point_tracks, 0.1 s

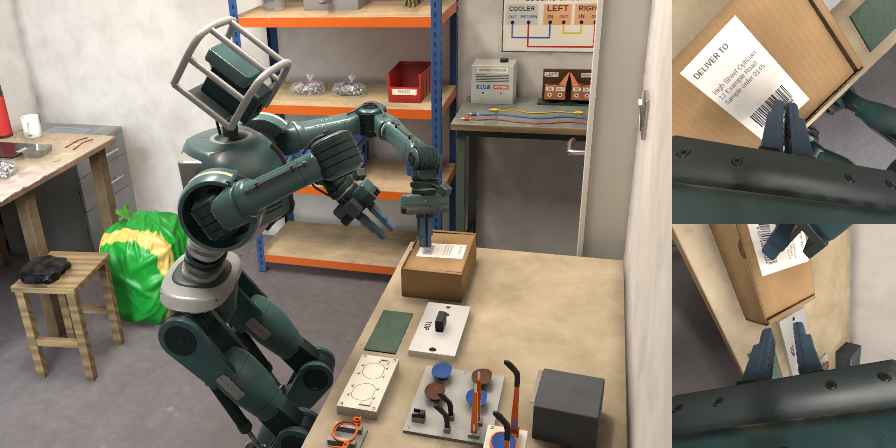R 118 14 1812, 72 69 9, 63 -59 -50, 23. L 222 46 1893, 3 100 8, -96 5 -28, 4. Base. Camera 940, -6 -91 -42
0: (348.3, 194.3, 1.800)
1: (378.6, 234.2, 1.822)
2: (390.5, 223.7, 1.801)
10: (423.4, 193.3, 1.883)
11: (419.8, 241.7, 1.889)
12: (428.7, 241.1, 1.896)
base: (0.000, 0.000, 0.000)

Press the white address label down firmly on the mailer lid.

0: (348.3, 194.2, 1.800)
1: (374.8, 237.4, 1.829)
2: (394.2, 220.2, 1.794)
10: (427.4, 179.8, 1.881)
11: (417.1, 228.6, 1.883)
12: (439.4, 227.3, 1.900)
